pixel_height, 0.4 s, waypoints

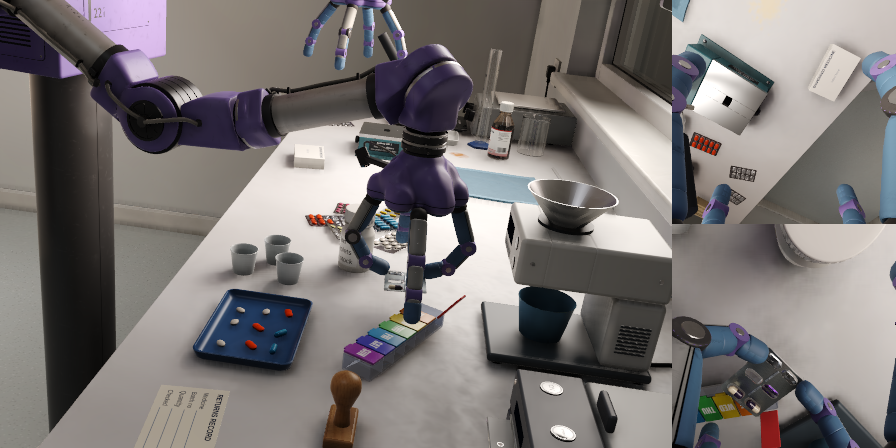R 141 435 945, 1 100 0, 100 -1 -4, 45, tips 0 -34 164, 130 0 169, 0 31 163, -131 0 169. L 65 247 1671, 0 100 0, -31 0 -95, 195, tips 0 110 179, 110 0 179, 0 -110 179, -110 0 179. Camera 478, 3 36 93, 100 -9 0

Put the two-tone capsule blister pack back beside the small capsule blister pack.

R396255042500443501485t500502500i500500500m500497498r500500500 L354055231
